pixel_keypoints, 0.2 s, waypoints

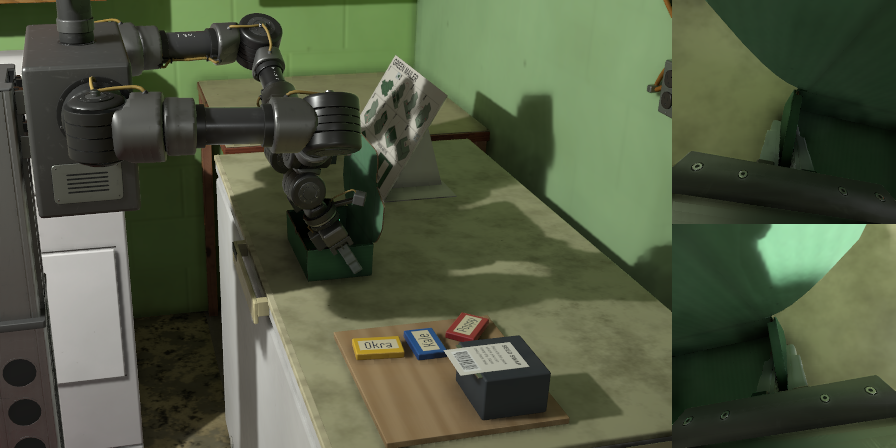R 37 84 1929, 48 75 46, 24 39 -89, 9. L -15 6 2117, 47 75 45, 24 39 -89, 12. Base. Camera 870, 1 -92 -40

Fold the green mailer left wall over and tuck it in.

R489499501516560500519568503 L465448502496512500492501505 B500500500
